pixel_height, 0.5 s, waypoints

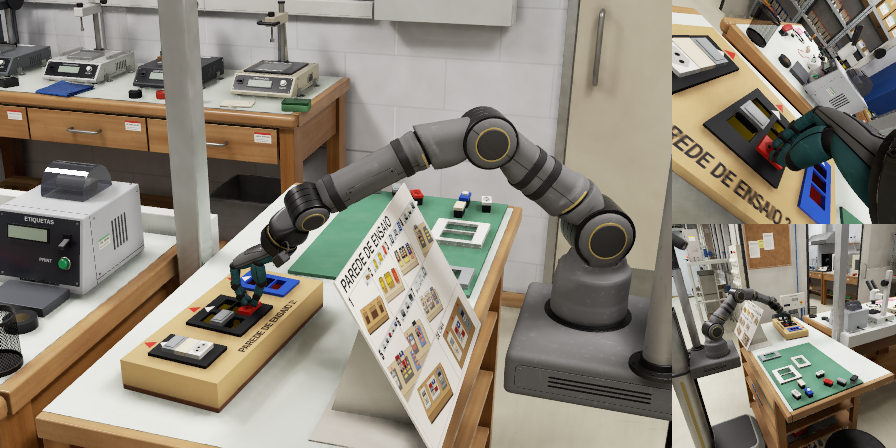R -155 711 1397, -2 100 1, -92 -2 40, 4, tips 13 30 104, 18 46 105, 3 47 105. Base. Camera 793, 0 38 93, 100 0 0

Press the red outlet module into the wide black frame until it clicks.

R253290093500500499517t500491500i500515500m500510500 B500500500
